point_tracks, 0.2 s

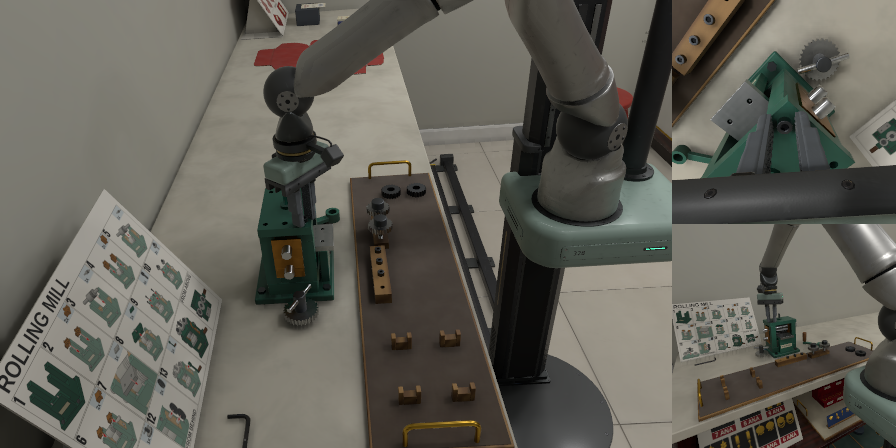R -56 -15 984, 7 82 56, -64 47 -61, 19. Base. Camera 718, -7 -83 -56
0: (295.4, 152.6, 0.917)
1: (310.4, 209.4, 0.996)
2: (295.2, 219.7, 0.972)
base: (0.000, 0.000, 0.000)

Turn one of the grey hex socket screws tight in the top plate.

0: (294.9, 152.4, 0.917)
1: (310.2, 209.3, 0.996)
2: (295.1, 219.5, 0.973)
